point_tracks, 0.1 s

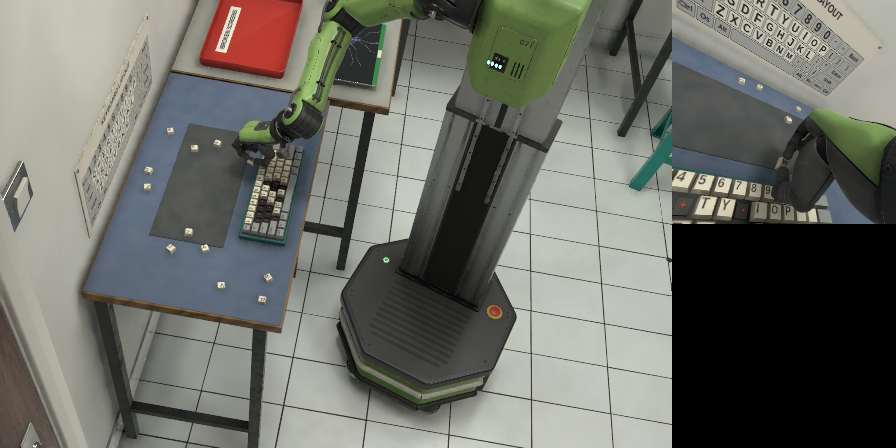R -200 -149 1950, -16 58 80, -88 -45 16, 5, tips 18 32 107, 18 59 108, 6 45 63, -10 42 56. Base. Camera 1517, 10 -61 -79
0: (254.6, 125.8, 1.854)
1: (255.2, 162.4, 1.948)
2: (246.1, 157.8, 1.952)
3: (0.018, 0.032, 0.107)
4: (0.018, 0.059, 0.108)
5: (0.006, 0.045, 0.063)
6: (-0.010, 0.042, 0.056)
base: (0.000, 0.000, 0.000)

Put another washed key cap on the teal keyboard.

0: (262.3, 123.9, 1.860)
1: (262.6, 160.5, 1.954)
2: (255.0, 157.5, 1.956)
3: (0.018, 0.035, 0.105)
4: (0.019, 0.054, 0.106)
